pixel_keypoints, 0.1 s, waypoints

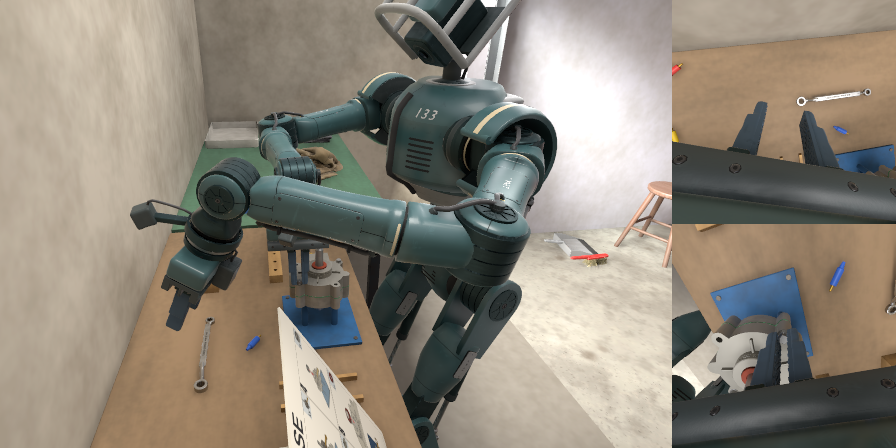R -71 102 835, -1 89 45, -99 5 -12, 9. L -212 120 602, -42 77 47, 18 -44 88, 38. Base. Camera 598, 2 -90 -44

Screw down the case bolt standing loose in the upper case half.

R460495498468579491457576504 L372530499358608499338647499 B500500500
